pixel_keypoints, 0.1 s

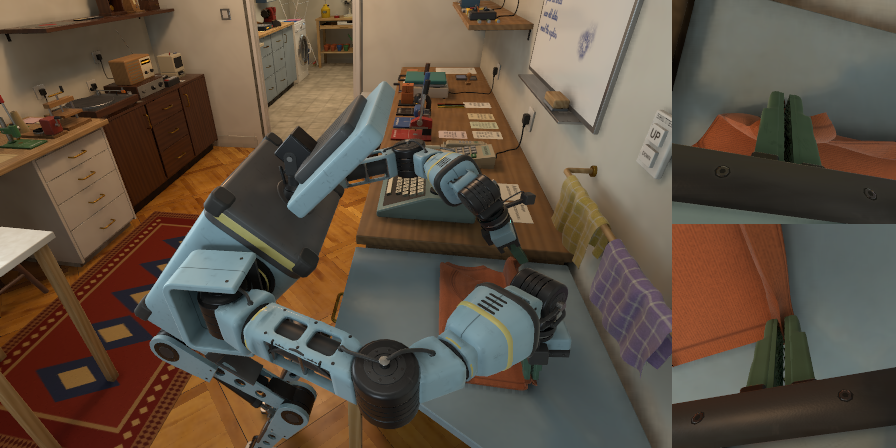R 387 294 769, 20 84 51, 96 -6 -27, 4. L 455 81 950, 62 71 32, -20 54 -81, 3. Base. Camera 1459, -4 -84 -55

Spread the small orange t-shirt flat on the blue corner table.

R690655503684718500695718502 L651494502677548504676543498 B500500500
